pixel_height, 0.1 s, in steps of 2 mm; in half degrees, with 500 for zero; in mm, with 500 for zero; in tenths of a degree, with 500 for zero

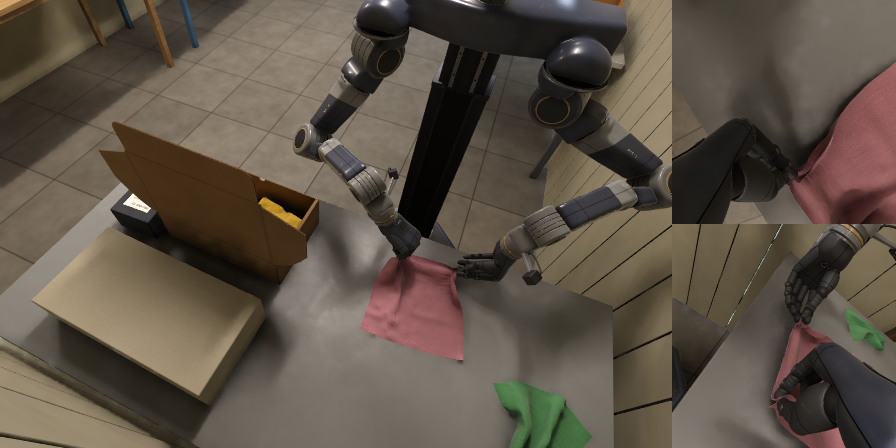R 199 828 516, 0 100 0, 88 0 -48, 0, tips 10 44 121, 17 52 124, 6 45 62, -10 43 56, -22 42 51. L 345 815 451, -81 56 18, -55 -83 12, 0, tips 12 -51 121, 21 -47 124, 3 -52 128, -13 -47 122, -28 -49 109. Base. Camera 1642, 3 81 59, 100 -4 0

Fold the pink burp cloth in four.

R400249406500500500500t510528485i506471482m500500500r500500500l500500500 L461269412500503498500t507473484i498518491m502515492r500500500l500499500 B500500500
